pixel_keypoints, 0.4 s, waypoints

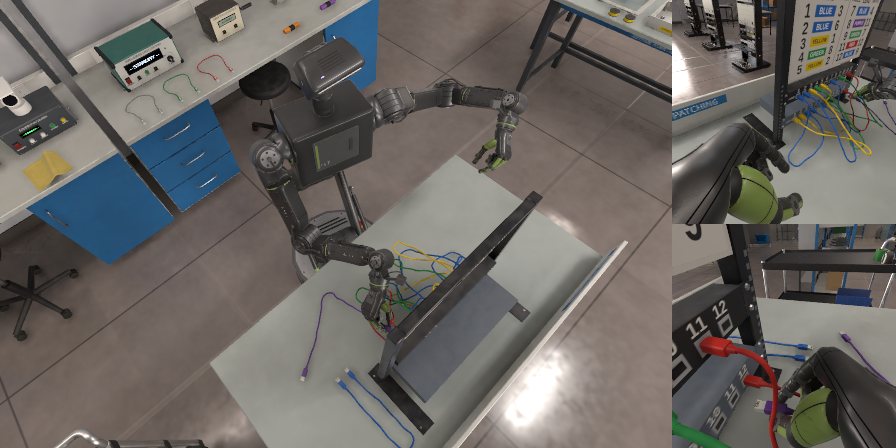R 161 328 1199, 47 77 42, -74 61 -29, 2, tips 14 34 124, 16 57 126, 6 45 63, -10 43 56, -22 42 51. L 486 -198 1277, -57 56 61, -29 -83 48, 14, tips 15 -26 124, 15 -67 126, 7 -44 74, -10 -40 66, -21 -39 60. Base. Camera 1322, -6 -49 -87

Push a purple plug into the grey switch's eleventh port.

R538623496555660495553665497t504517494i503481492m500500500r500500500l500500500 L671375500640408498643415502t500500500i500500500m500500500r500500500l500500500 B500500500
